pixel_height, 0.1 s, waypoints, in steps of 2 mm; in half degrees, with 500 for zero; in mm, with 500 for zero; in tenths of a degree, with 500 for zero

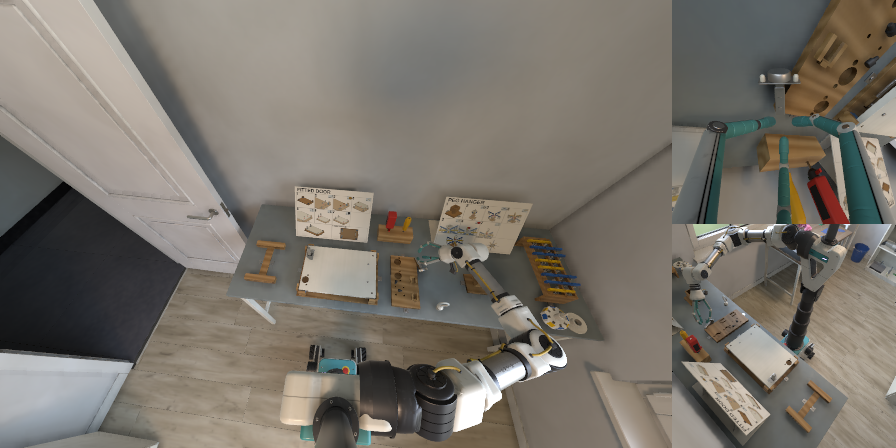R 434 1055 527, -41 83 37, -87 -48 12, 29, tips 0 -21 200, 18 10 199, -18 10 199. Base. Camera 1983, -1 82 57, 100 1 0

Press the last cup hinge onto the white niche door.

R420255463500500500499t500500500i500500500m501499499 B500500500
